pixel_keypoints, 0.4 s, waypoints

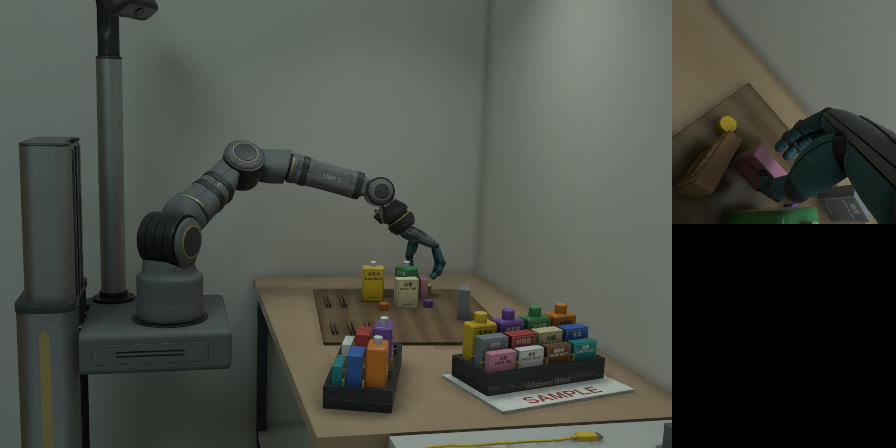R 200 114 1866, -1 100 7, 100 0 4, 31, tips 13 17 105, 17 61 105, 3 61 105. Base. Camera 470, 2 -99 -16

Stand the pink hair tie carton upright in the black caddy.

R587502501577580501594580501t501505499i500496500m500497500 B500500500
